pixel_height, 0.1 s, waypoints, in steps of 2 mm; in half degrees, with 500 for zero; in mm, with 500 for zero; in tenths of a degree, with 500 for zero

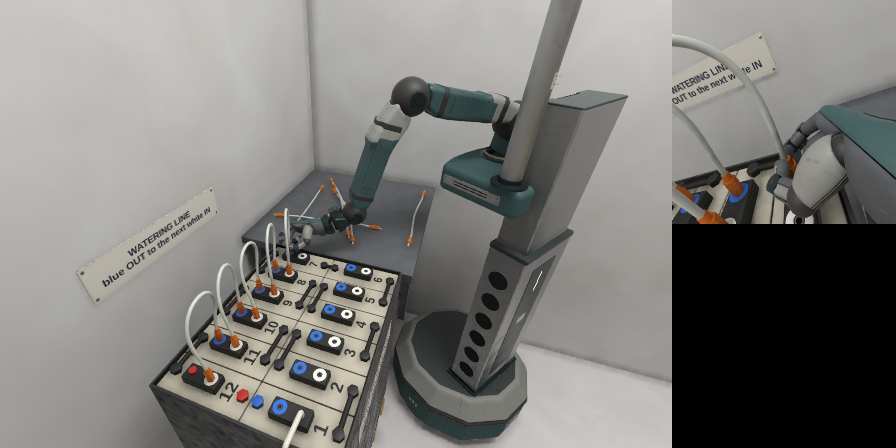R -155 573 757, -55 44 -71, -79 -1 61, 0, tips 19 38 104, 19 54 106, 7 45 63. Base. Camera 1479, 0 54 84, 100 1 0

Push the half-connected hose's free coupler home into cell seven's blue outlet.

R284249452499501500500t502524485i505476483m500500500 B500500500
